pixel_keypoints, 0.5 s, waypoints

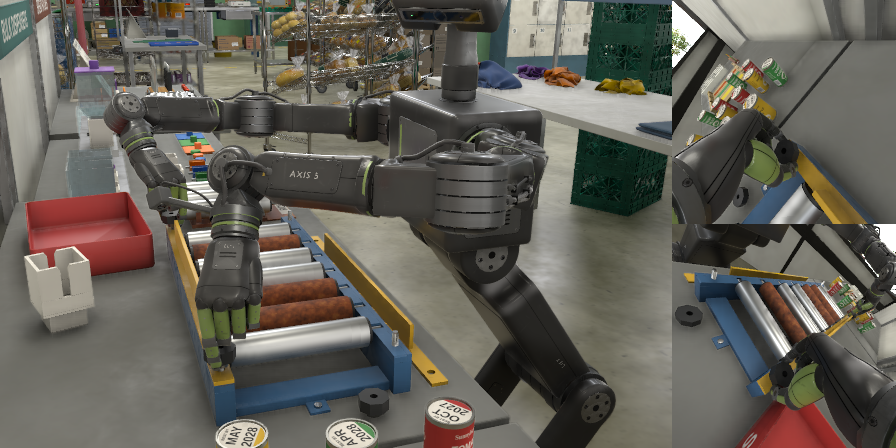R -321 -13 1379, 2 95 32, 74 20 -64, 19, tips 15 23 124, 16 70 125, 6 45 63, -10 41 57, -22 41 52. L -144 156 874, -1 95 32, 2 -32 95, 20, tips 16 -23 124, 15 -70 125, 7 -45 62, -10 -42 56, -22 -41 51. Base. Camera 1457, 0 -95 -32

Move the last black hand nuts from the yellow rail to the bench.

R331386498331474493342476505t500513497i502485496m500500500r500501499l500501499 L379536493380666485386678504t500488497i502515496m500500500r500498499l501500500 B500500500
